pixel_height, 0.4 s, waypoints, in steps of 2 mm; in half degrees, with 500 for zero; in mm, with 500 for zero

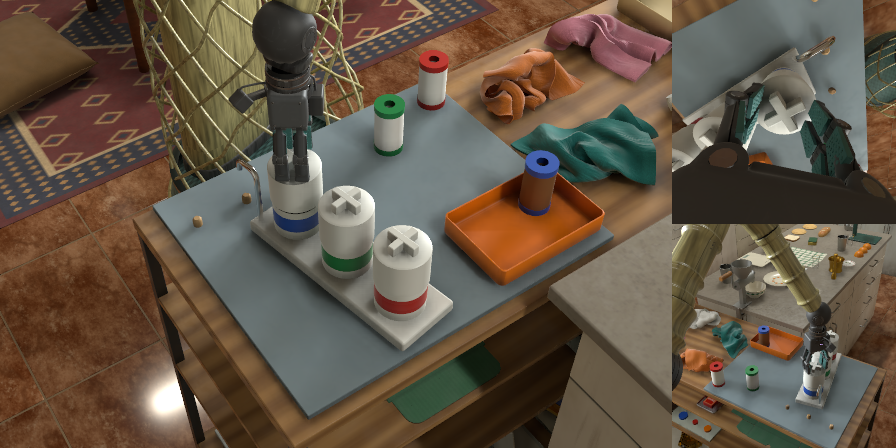R -85 957 1017, 0 100 0, 5 0 100, 60. Camera 1940, -2 74 67, 100 2 0

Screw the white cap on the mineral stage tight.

R293155492501416500500
